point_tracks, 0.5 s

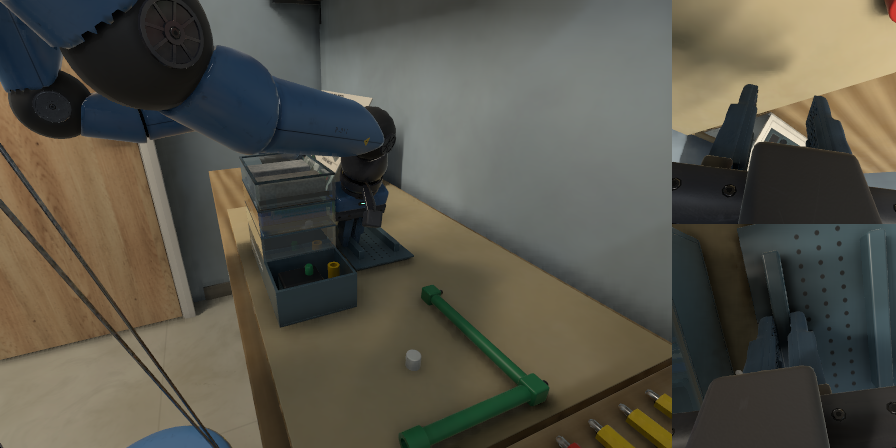R 25 24 656, -11 71 70, 93 -17 32, 12. L -102 -99 824, 19 65 73, -92 -15 37, 42. Base. Camera 347, -2 -91 -42
0: (357.8, 186.9, 0.572)
1: (340.2, 237.1, 0.651)
2: (355.6, 234.1, 0.661)
10: (277.2, 141.0, 0.736)
11: (281.8, 180.9, 0.835)
12: (304.1, 183.6, 0.812)
base: (0.000, 0.000, 0.000)

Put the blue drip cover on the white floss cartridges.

0: (357.6, 171.1, 0.560)
1: (342.7, 223.6, 0.641)
2: (352.5, 221.8, 0.647)
